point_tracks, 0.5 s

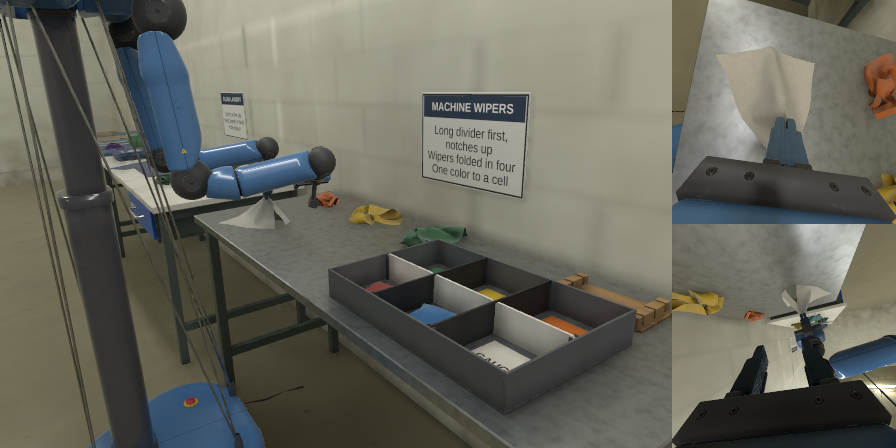R -91 -122 1450, -24 16 96, -96 13 -26, 48. L -248 -106 1752, -11 62 78, 89 -28 35, 2. Base. Camera 512, -5 -96 -29
0: (312.3, 171.5, 1.335)
1: (315.4, 180.7, 1.459)
2: (293.2, 183.1, 1.441)
10: (266.2, 170.0, 1.658)
11: (269.0, 192.6, 1.755)
12: (263.2, 194.2, 1.748)
base: (0.000, 0.000, 0.000)

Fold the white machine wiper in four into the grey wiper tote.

0: (311.9, 171.7, 1.353)
1: (314.8, 179.9, 1.477)
2: (292.9, 182.2, 1.460)
10: (262.7, 147.4, 1.635)
11: (271.4, 172.1, 1.730)
12: (266.2, 174.0, 1.725)
